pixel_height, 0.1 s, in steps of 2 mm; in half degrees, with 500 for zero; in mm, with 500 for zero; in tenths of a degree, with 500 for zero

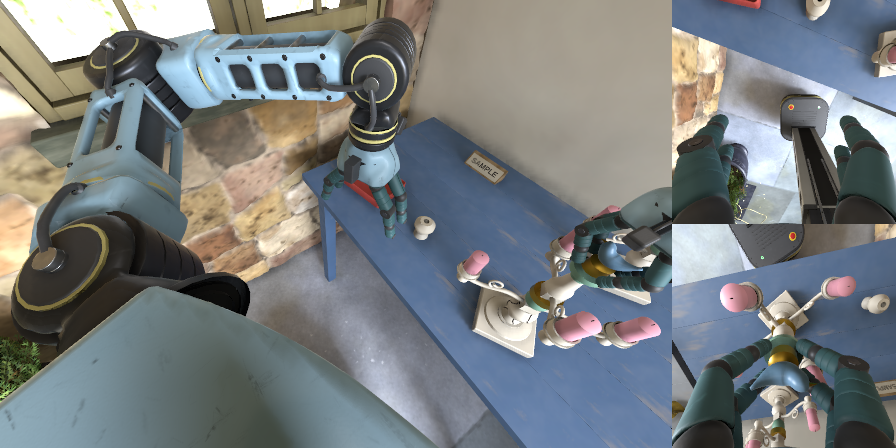R 385 339 175, 0 100 0, -39 0 92, 24, tips 19 -20 132, 19 20 131, -19 21 131, -19 -20 131. L 45 341 288, 0 100 0, 79 0 -61, 112, tips 19 66 131, 19 -66 131, -19 -66 131, -19 66 131. Base. Camera 1421, 0 81 59, 100 0 0

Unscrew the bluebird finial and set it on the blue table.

R602262541500578500501i500501500m500500500r500499500 L362204540500500500500 B500500500
